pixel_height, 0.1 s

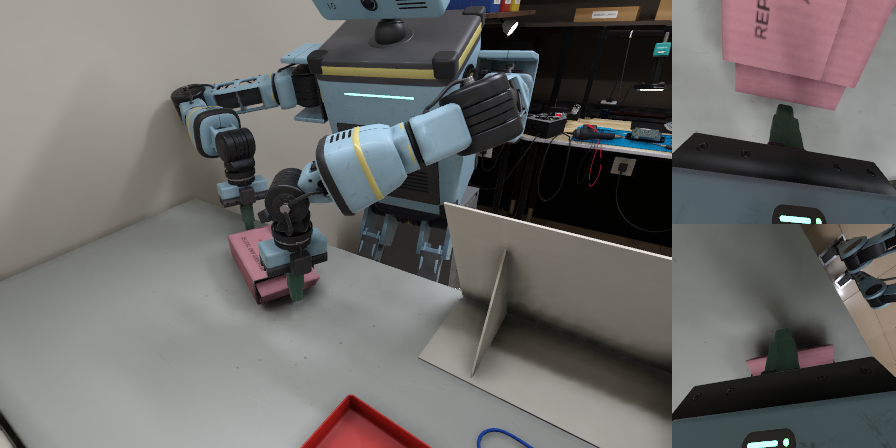R -233 459 846, 2 100 -5, 89 0 46, 0. L -92 458 576, -4 100 6, 90 1 44, 0. Base. Camera 497, -2 48 88, 100 4 0

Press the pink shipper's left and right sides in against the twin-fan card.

R249227038498500499500 L294291040501499500500 B500500500
